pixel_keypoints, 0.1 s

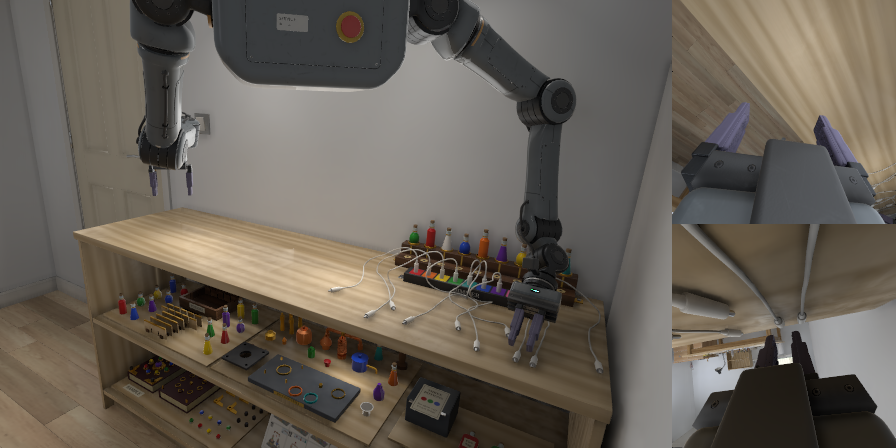R 373 235 813, -49 72 -48, 81 18 -56, 23. L -519 -104 1285, -3 96 28, 98 -3 21, 94. Base. Camera 479, 3 -96 -28

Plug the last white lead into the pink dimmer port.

R697606505671672503693682504 B500500500
